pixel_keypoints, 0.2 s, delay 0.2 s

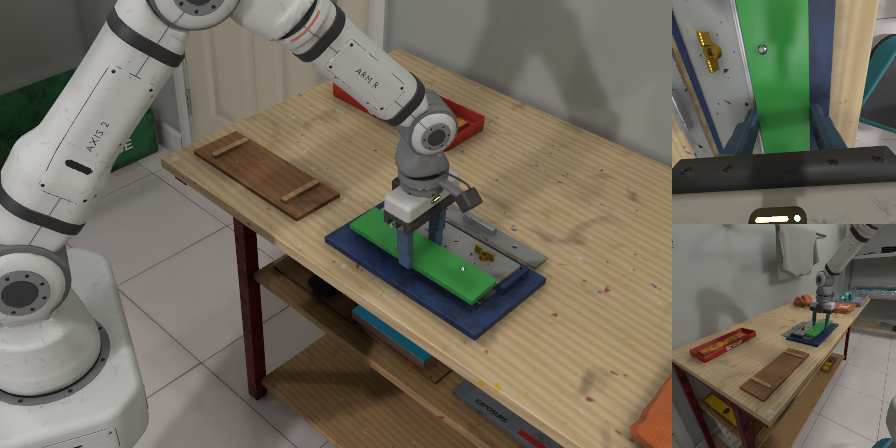R 126 35 1217, 5 75 66, -72 48 -50, 55. Base. Camera 1586, 1 -79 -62

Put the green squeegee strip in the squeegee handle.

R583444500598519499568554504 B500500500
